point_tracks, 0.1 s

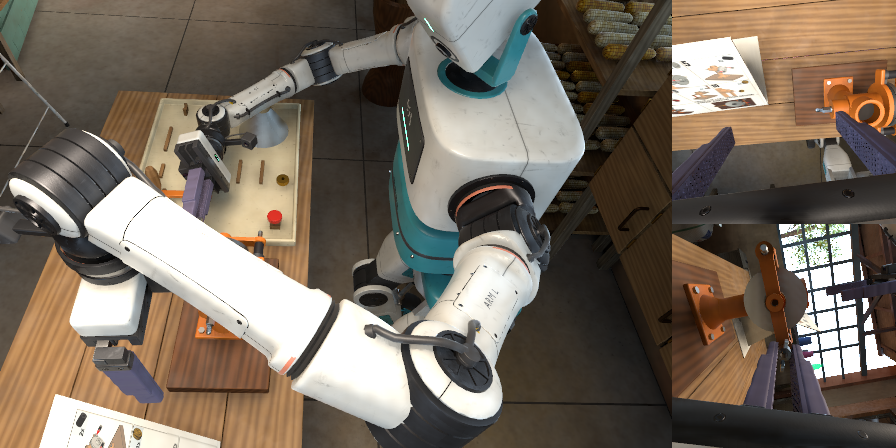R -251 -1 824, 1 80 -60, -27 -57 -77, 16. L -202 125 545, -6 60 80, -6 -80 59, 128. Base. Camera 835, 6 -59 -80
0: (201.7, 171.3, 0.896)
1: (195.7, 228.0, 0.838)
2: (185.3, 216.1, 0.810)
10: (128.8, 279.6, 0.449)
11: (168.4, 275.9, 0.589)
12: (147.4, 397.6, 0.501)
base: (0.000, 0.000, 0.000)

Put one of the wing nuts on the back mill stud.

0: (201.2, 174.2, 0.891)
1: (192.8, 228.8, 0.827)
2: (186.9, 222.2, 0.812)
10: (128.8, 279.5, 0.449)
11: (168.4, 275.8, 0.589)
12: (147.5, 397.6, 0.501)
